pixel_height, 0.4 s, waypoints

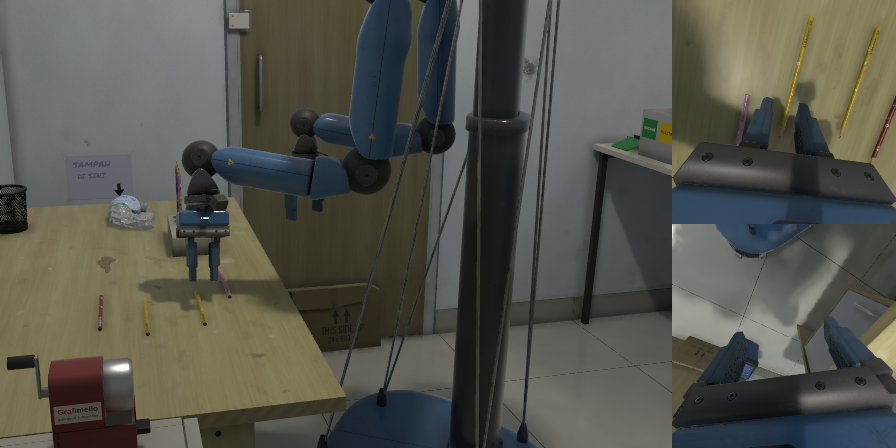R -71 535 1923, 0 100 0, -60 0 -80, 94. L -246 527 1421, 4 93 -35, -94 -8 -33, 30. Base. Camera 576, 0 28 96, 100 -1 0

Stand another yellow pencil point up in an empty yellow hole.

R304210041 L199285046475508483500 B500500500
